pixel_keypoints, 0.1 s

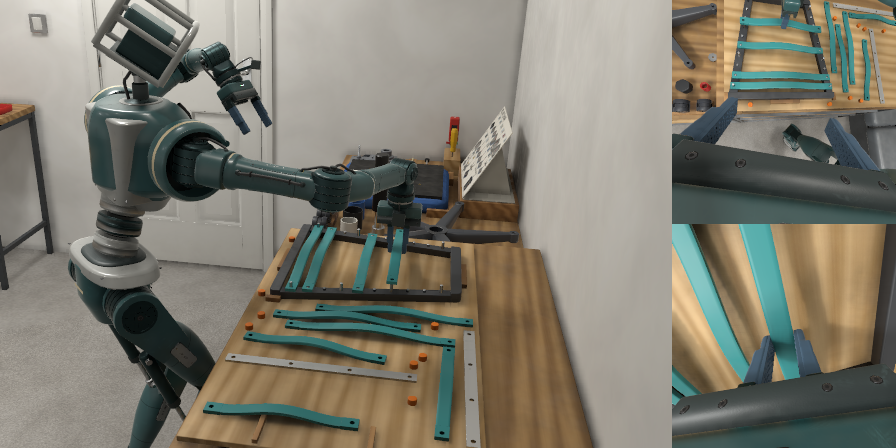R 159 62 1845, -3 92 38, 99 8 -13, 25. L -209 -259 1863, 51 86 5, -39 28 -88, 110. Base. Camera 1641, 3 -92 -38

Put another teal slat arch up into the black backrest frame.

R563472501556536500563536502 L397293500 B500500500
